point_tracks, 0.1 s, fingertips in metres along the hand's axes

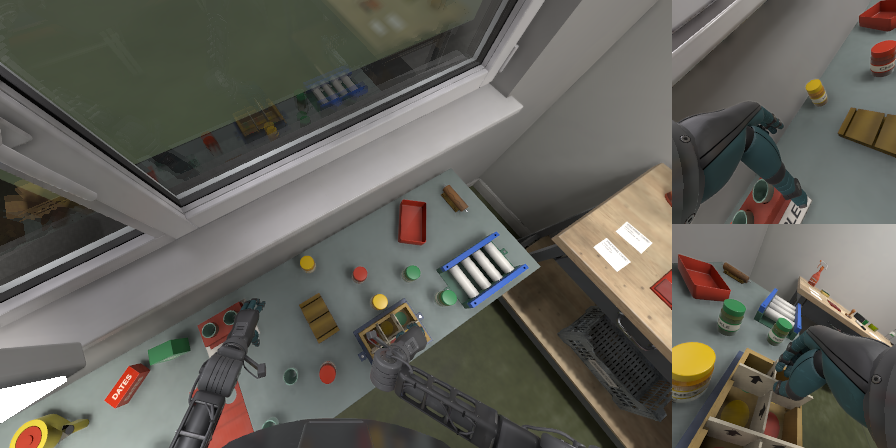R 235 360 809, 11 26 96, 90 -44 2, 14, tips 15 32 125, 24 62 125, 6 61 125, -10 41 66. L -241 310 760, 0 36 93, 0 93 -36, 96, tips 15 12 123, 21 -106 124, 4 -106 125, -13 -107 122. Base. Head 0 69. Camera 1773, 0 -36 -93
0: (412.6, 337.9, 0.694)
1: (400.8, 333.1, 0.809)
2: (410.1, 328.5, 0.809)
3 thumb: (0.015, 0.032, 0.125)
4 index: (0.024, 0.062, 0.125)
5 middle: (0.006, 0.061, 0.125)
6 ring: (-0.010, 0.041, 0.066)
10: (244.9, 322.8, 0.648)
11: (256.0, 342.5, 0.739)
12: (260.2, 302.5, 0.781)
13 thumb: (0.015, 0.012, 0.123)
14 index: (0.021, -0.106, 0.124)
15 middle: (0.004, -0.106, 0.125)
16 ring: (-0.013, -0.107, 0.122)
base: (0.000, 0.000, 0.000)
head: (-0.001, 1.201)

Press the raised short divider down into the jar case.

0: (415.8, 337.2, 0.689)
1: (403.6, 332.5, 0.803)
2: (412.9, 327.8, 0.804)
4 index: (0.025, 0.062, 0.125)
5 middle: (0.006, 0.062, 0.125)
6 ring: (-0.010, 0.041, 0.065)
10: (244.8, 322.9, 0.648)
11: (255.9, 342.6, 0.739)
12: (260.1, 302.6, 0.781)
